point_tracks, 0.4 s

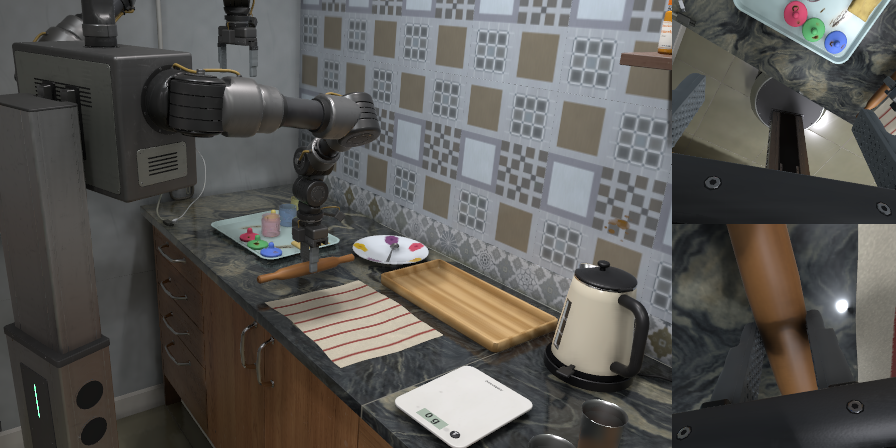R -72 110 1673, -3 94 34, 56 30 -77, 32. L -283 -443 1796, -4 94 34, 80 23 -55, 110. Camera 724, 4 -94 -34
0: (308.9, 221.8, 1.632)
1: (303.1, 260.5, 1.693)
2: (313.3, 267.2, 1.653)
10: (236.2, 26.1, 1.756)
11: (253.3, 71.7, 1.760)
12: (221.2, 67.5, 1.833)

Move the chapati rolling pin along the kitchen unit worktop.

0: (327.2, 231.2, 1.539)
1: (321.6, 272.5, 1.595)
2: (329.8, 278.3, 1.564)
10: (236.3, 25.9, 1.754)
11: (253.4, 71.6, 1.759)
12: (221.3, 67.3, 1.831)
